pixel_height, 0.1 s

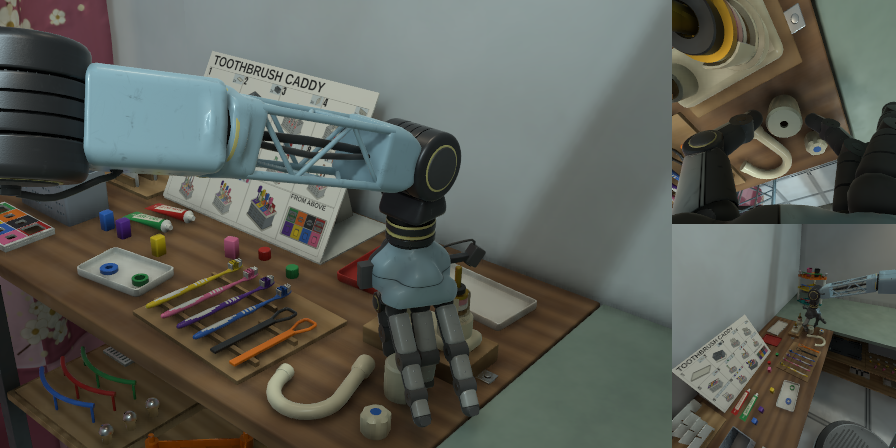R 88 633 905, 0 100 -1, 32 -1 -95, 58, tips 0 -42 176, 30 124 158, 0 40 178, -30 123 158. Camera 683, 0 44 90, 100 0 0

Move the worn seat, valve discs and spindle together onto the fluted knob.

R406342075501498500490t500505500i500501499m500496500r500501499
